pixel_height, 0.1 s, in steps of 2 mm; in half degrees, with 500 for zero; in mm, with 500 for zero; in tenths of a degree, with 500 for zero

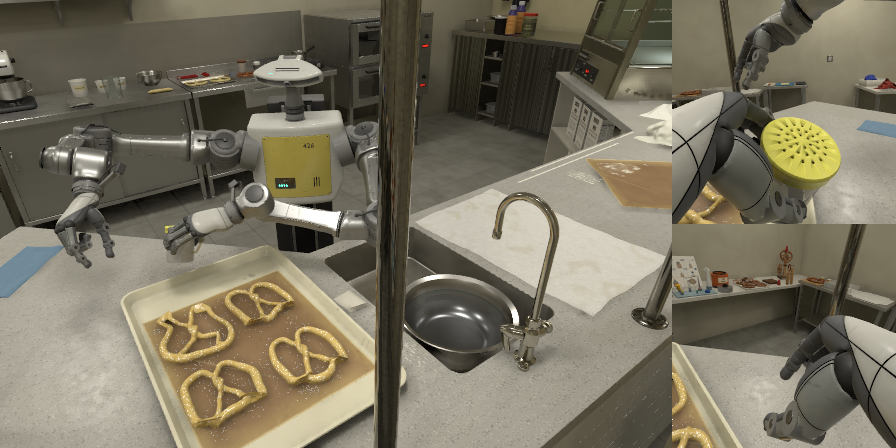R -539 537 828, 40 85 -35, -41 -17 -90, 26, tips 14 22 134, 17 80 136, 7 47 80, -11 43 72. L -425 621 1020, -67 73 12, 56 39 73, 64, tips 12 -12 134, 25 -92 136, 6 -93 135, -11 -88 132. Base. Camera 1670, -1 49 87, 100 3 0

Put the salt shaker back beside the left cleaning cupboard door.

R097255567500500500499t500500500i500499500m500500499r500500500 L173231525528514500485t498478497i499513499m500508499r500502501 B500500500
